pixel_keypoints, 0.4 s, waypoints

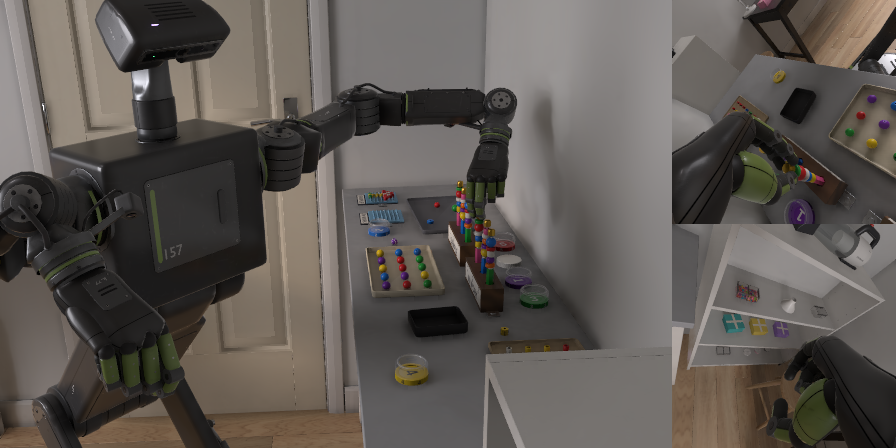R -202 177 779, 5 94 34, 82 16 -55, 13, tips 17 27 106, 18 67 107, 7 44 74, -10 40 66, -21 39 60. L 293 -26 1527, 4 94 33, 40 -32 86, 5, tips 14 -36 124, 25 -54 125, 6 -58 125, -10 -43 56, -22 -42 51. Base. Camera 660, -4 -94 -34

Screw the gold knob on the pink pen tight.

R291595500296744502320759498t500499500i500500500m500500500r500501500l500500500 L642396500643476505638484496t501508500i499488500m500492500r500500504l501502505 B500500500
